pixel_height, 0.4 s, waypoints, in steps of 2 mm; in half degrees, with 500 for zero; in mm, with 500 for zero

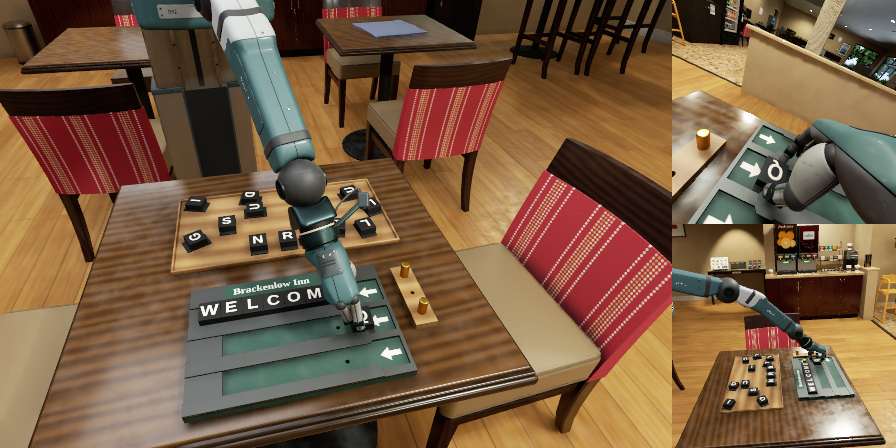R 42 536 432, 31 95 5, 12 1 -99, 21, tips 16 22 124, 16 71 125, 6 44 64. Camera 1328, 1 62 78, 100 -1 0

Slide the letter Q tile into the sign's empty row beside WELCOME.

R345316396500500501485t499508499i501493499m500500500
